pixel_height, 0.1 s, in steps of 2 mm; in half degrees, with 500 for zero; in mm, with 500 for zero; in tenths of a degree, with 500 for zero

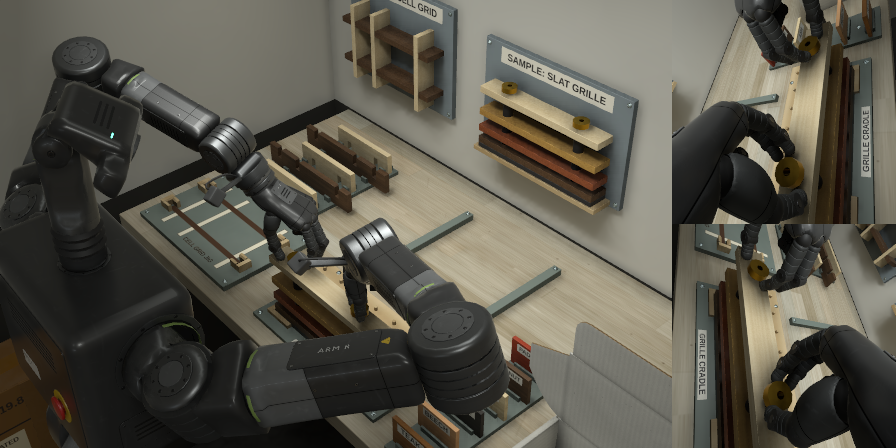R -23 1035 1143, 0 100 0, -9 0 100, 22, tips 15 29 124, 24 65 125, 6 67 125, -10 42 57, -22 41 51. L -128 1036 1277, 0 100 0, -95 0 32, 36, tips 15 -21 124, 23 -72 126, 7 -73 126, -10 -40 66, -22 -39 60. Base. Camera 2040, -3 61 80, 100 6 0

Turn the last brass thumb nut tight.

R358306502500541500485t500510498i499495499m500491497r500501499l500500500 L294255502500460500499t501500500i501499500r500500500l500500500 B500500500
